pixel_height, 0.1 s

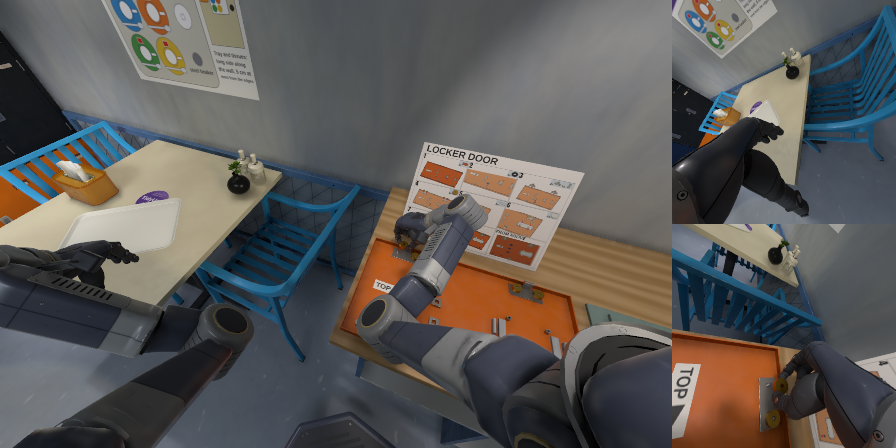R 205 603 483, 0 100 -1, -60 0 80, 9, tips 15 30 124, 16 63 125, 7 45 63, -10 42 56, -22 42 51. L -424 445 260, 0 100 0, 19 0 -98, 96, tips 15 12 123, 21 -106 124, 4 -106 125, -13 -107 122, -28 -104 102. Base. Camera 667, 0 73 68, 100 0 0

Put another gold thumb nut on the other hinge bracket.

R399244048501499500491t502513496i502488496m500500500r500499501l500500500 L119281222 B500500500
